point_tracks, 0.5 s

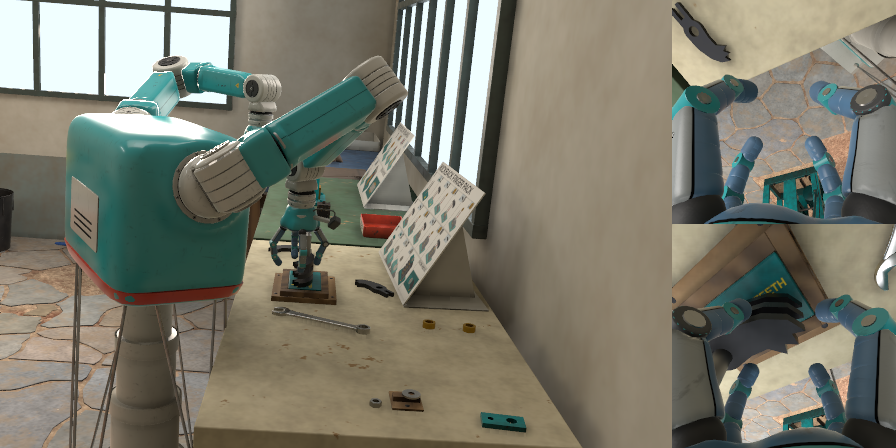R -83 79 1643, -7 95 30, -98 -1 -22, 69, tips 0 -41 123, 40 0 123, 0 41 123, -41 0 123. L -192 -116 1844, -8 97 23, 39 24 -89, 58, tips 0 35 123, 36 0 123, 0 -36 123, -36 0 123. Base. Camera 549, 8 -97 -23
0: (300.1, 206.6, 1.608)
1: (316.9, 259.2, 1.653)
2: (276.7, 259.4, 1.633)
3: (0.000, -0.041, 0.123)
4: (0.040, 0.000, 0.123)
5: (0.000, 0.041, 0.123)
6: (-0.041, 0.000, 0.123)
10: (259.2, 126.8, 1.816)
11: (261.2, 178.8, 1.809)
12: (251.8, 172.9, 1.879)
13: (0.000, 0.035, 0.123)
14: (0.036, 0.000, 0.123)
15: (0.000, -0.036, 0.123)
16: (-0.036, 0.000, 0.123)
base: (0.000, 0.000, 0.000)

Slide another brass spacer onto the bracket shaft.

0: (300.3, 202.4, 1.606)
1: (317.0, 255.2, 1.651)
2: (276.8, 255.3, 1.632)
4: (0.041, 0.000, 0.123)
10: (259.1, 126.8, 1.816)
11: (261.1, 178.8, 1.809)
12: (251.8, 172.8, 1.879)
13: (0.000, 0.036, 0.123)
14: (0.035, 0.000, 0.123)
15: (0.000, -0.037, 0.123)
